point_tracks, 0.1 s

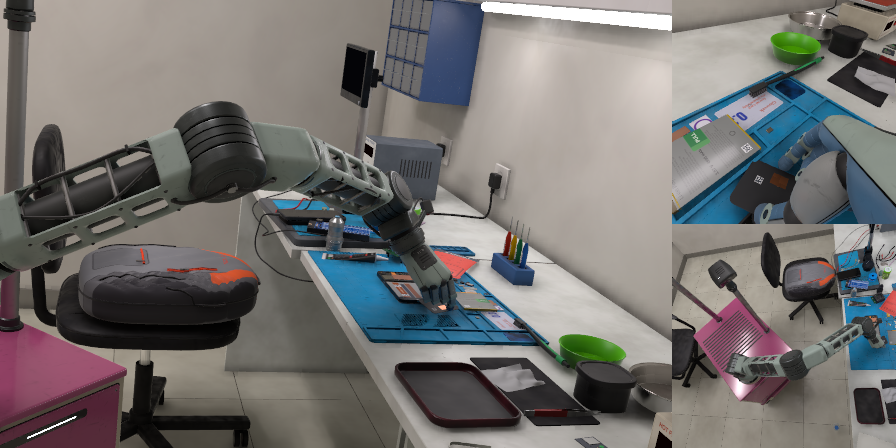R 193 137 1564, 20 76 61, 55 42 -72, 22, tips 12 15 105, 13 63 105, 5 36 62, -8 34 56, -18 33 50. Camera 521, 13 -96 -25
0: (430.9, 248.8, 1.490)
1: (432.5, 292.0, 1.579)
2: (447.2, 303.2, 1.549)
3: (0.012, 0.015, 0.105)
4: (0.013, 0.063, 0.105)
5: (0.005, 0.036, 0.062)
6: (-0.008, 0.034, 0.056)
7: (-0.018, 0.033, 0.050)

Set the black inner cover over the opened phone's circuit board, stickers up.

0: (431.0, 250.2, 1.491)
1: (432.8, 293.3, 1.579)
2: (447.4, 304.4, 1.549)
3: (0.013, 0.015, 0.105)
4: (0.012, 0.063, 0.106)
